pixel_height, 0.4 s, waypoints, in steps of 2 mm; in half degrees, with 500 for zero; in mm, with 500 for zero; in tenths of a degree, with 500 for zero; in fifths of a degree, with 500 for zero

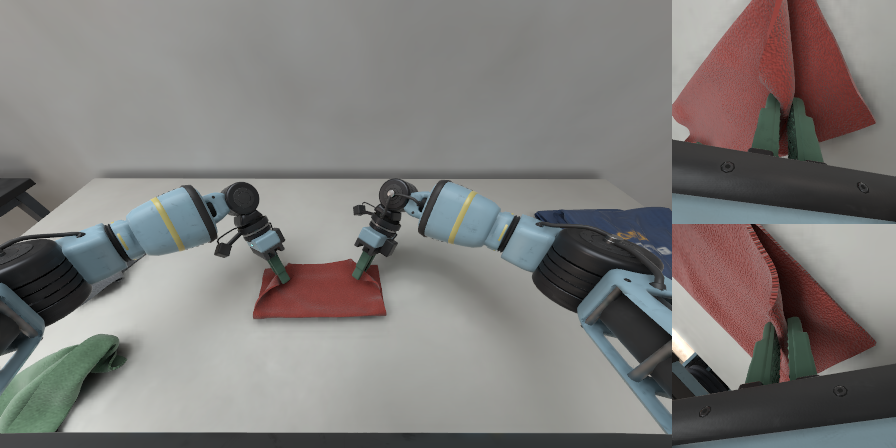R 58 489 309, -39 82 -43, 54 58 61, 9. L -130 492 300, 39 82 -42, -55 57 61, 9. Base. Head 0 46. Camera 1319, 0 72 70, 100 0 0

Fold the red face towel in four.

R359270416506500497513 L281274415506499503513 B500500500 E500500
